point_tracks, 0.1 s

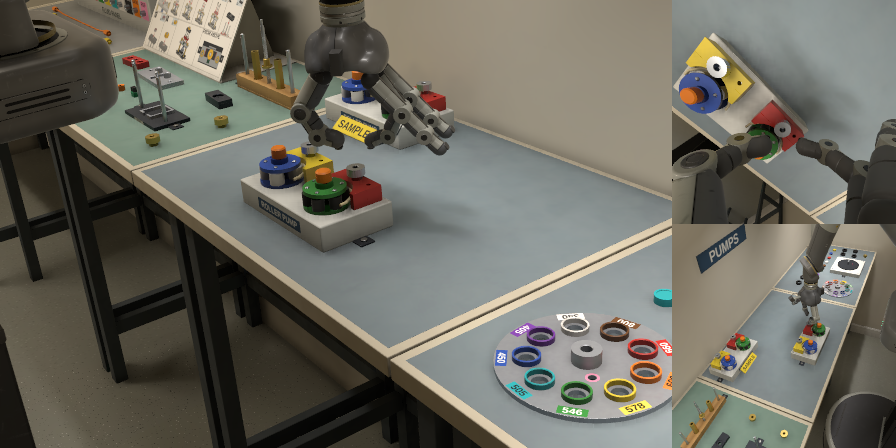R 26 -109 1333, 10 90 43, 97 1 -24, 28, tips 0 -27 158, 30 123 158, 0 25 160, -30 123 159. Base. Camera 602, -10 -89 -44
0: (346.1, 60.9, 1.281)
1: (337.2, 144.5, 1.339)
2: (370.7, 144.4, 1.327)
3: (0.000, -0.027, 0.158)
4: (0.030, 0.123, 0.158)
5: (0.000, 0.025, 0.160)
6: (-0.030, 0.123, 0.159)
base: (0.000, 0.000, 0.000)

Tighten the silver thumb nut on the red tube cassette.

0: (345.8, 60.8, 1.281)
1: (336.9, 144.4, 1.339)
2: (370.6, 144.3, 1.327)
4: (0.030, 0.126, 0.157)
6: (-0.030, 0.125, 0.156)
